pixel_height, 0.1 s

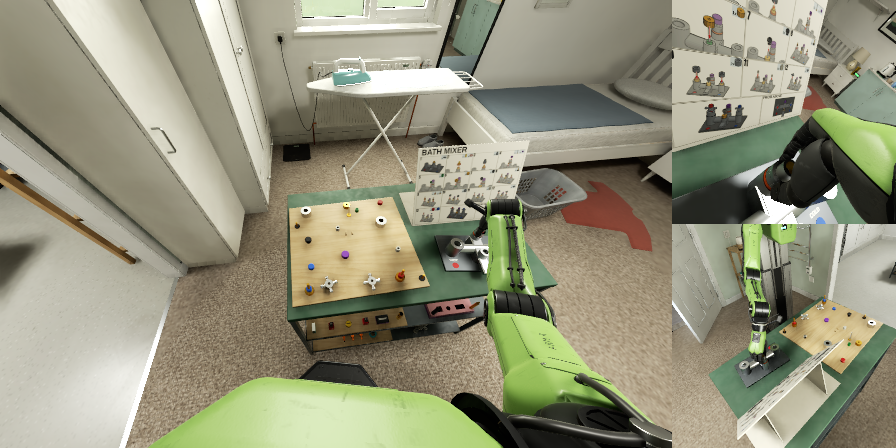R 509 642 457, 0 100 0, 78 0 63, 13, tips 12 28 125, 17 68 126, 7 44 76, -10 40 67. Base. Camera 734, 0 80 60, 100 0 0

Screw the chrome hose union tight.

R480230092500500500499t504499499i498502500m500500500r500500500 B500500500
